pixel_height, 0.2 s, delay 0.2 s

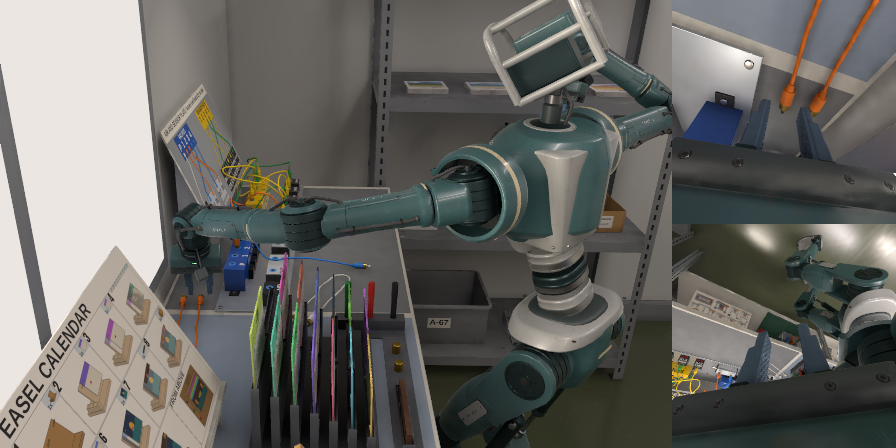R 550 457 1637, -22 96 -17, 69 3 -72, 32. L -299 765 1329, -4 95 31, -99 0 -11, 32. Base. Camera 807, 1 41 91, 100 -2 0

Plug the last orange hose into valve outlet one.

L199297017500500500500
